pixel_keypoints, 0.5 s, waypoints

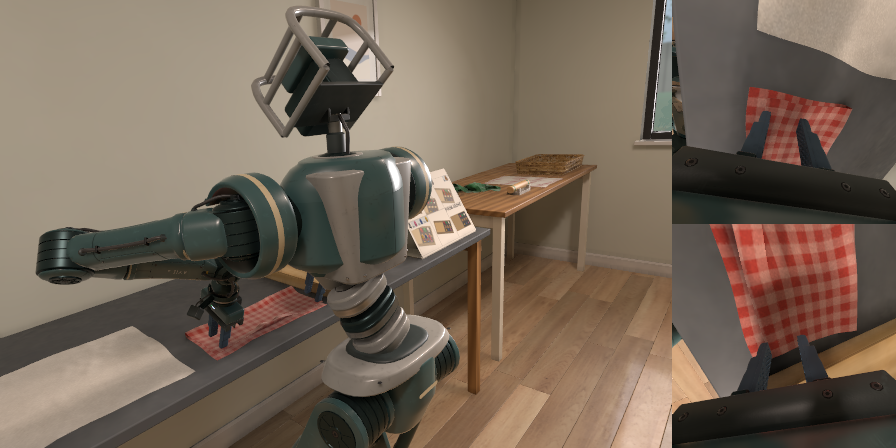R -66 201 1267, -21 85 48, -70 -47 53, 34. L -284 272 1051, -21 85 48, -70 -47 53, 34. Base. Camera 1336, -8 -97 -25

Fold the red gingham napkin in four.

R480540504481599500467586501 L382595507374646503387665501 B500500500
